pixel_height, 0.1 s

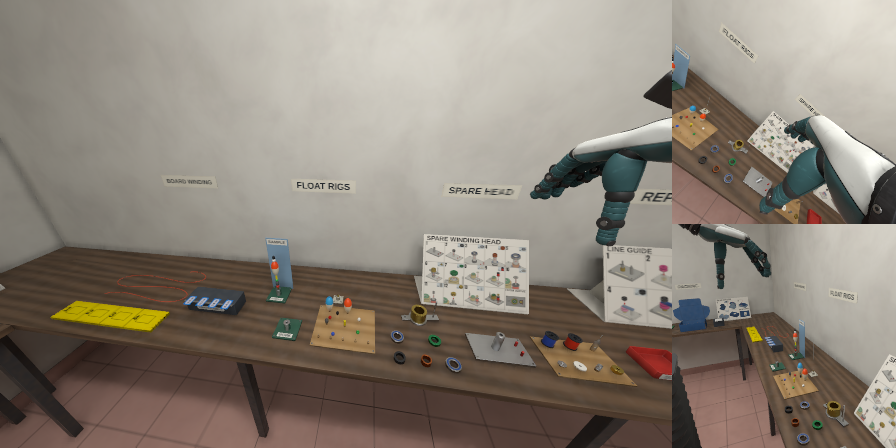R 344 127 307, 0 98 19, 3 -19 98, 96, tips 15 -12 123, 21 106 124, 4 106 125, -13 107 122, -28 104 102. Base. Head 2 24. Camera 732, 0 43 90, 100 1 0

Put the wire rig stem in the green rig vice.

R566209606500500499500 B534537536
